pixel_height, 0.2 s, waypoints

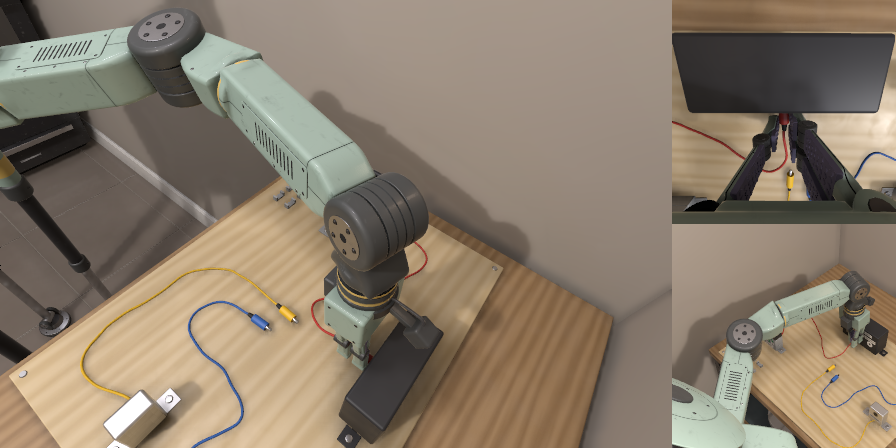R 72 481 193, 7 100 -6, -62 0 -79, 12. Base. Camera 530, 7 76 65, 100 -9 0

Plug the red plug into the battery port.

R356345048500500500488 B500500500
